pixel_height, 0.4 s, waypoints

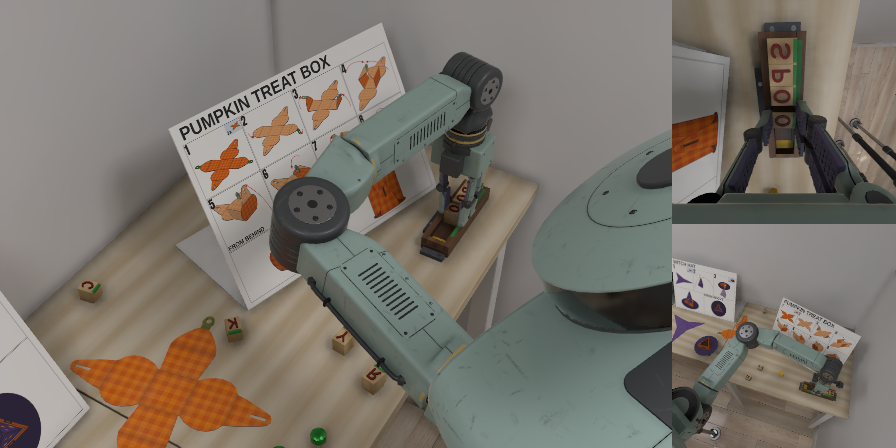R 194 976 1063, 0 100 0, 85 0 -53, 27. Base. Camera 1021, 0 69 72, 100 0 0

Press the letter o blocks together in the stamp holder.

R456203043500498500494 B500500500
